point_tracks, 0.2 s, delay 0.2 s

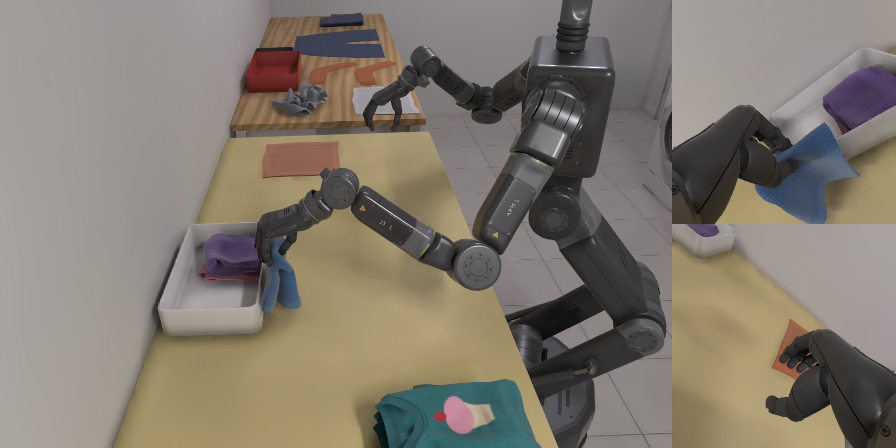R 140 -291 1662, -5 85 53, -100 -3 -6, 49, tips 15 15 125, 21 79 125, 4 79 125, -13 79 122, -27 82 109. L -138 65 1183, -24 83 51, 97 18 16, 4, tips 17 -31 125, 22 -52 126, 5 -49 126, -13 -48 122, -27 -49 109. Base. Camera 823, -3 -85 -53
0: (386.0, 86.5, 1.599)
1: (393.4, 126.1, 1.664)
2: (370.3, 125.2, 1.660)
3: (0.015, 0.015, 0.125)
4: (0.021, 0.079, 0.125)
5: (0.004, 0.079, 0.125)
6: (-0.013, 0.079, 0.122)
7: (-0.027, 0.082, 0.109)
10: (280.5, 205.9, 1.122)
11: (275.7, 254.4, 1.185)
12: (264.5, 252.5, 1.181)
13: (0.017, -0.031, 0.125)
14: (0.022, -0.052, 0.126)
15: (0.005, -0.049, 0.126)
16: (-0.013, -0.048, 0.122)
17: (-0.027, -0.049, 0.109)
base: (0.000, 0.000, 0.000)

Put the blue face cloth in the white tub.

0: (385.9, 86.5, 1.600)
1: (393.4, 126.1, 1.665)
2: (370.3, 125.3, 1.661)
4: (0.021, 0.078, 0.125)
7: (-0.027, 0.081, 0.109)
10: (251.5, 215.0, 1.131)
11: (250.1, 262.7, 1.194)
12: (240.8, 261.5, 1.192)
13: (0.020, -0.071, 0.105)
14: (0.018, -0.026, 0.113)
15: (0.005, -0.037, 0.119)
16: (-0.013, -0.048, 0.121)
17: (-0.027, -0.050, 0.109)
